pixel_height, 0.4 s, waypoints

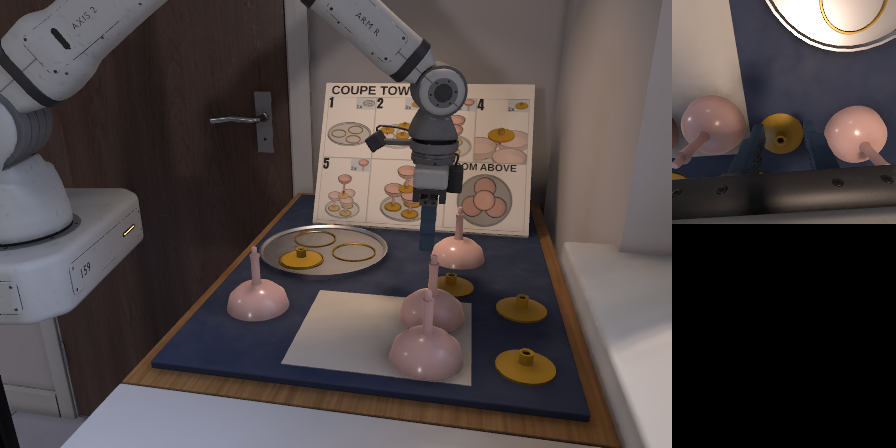R 135 330 812, -3 100 1, 20 -1 98, 40. Camera 422, -1 35 94, 100 2 0

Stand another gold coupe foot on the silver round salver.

R451250074499500498500
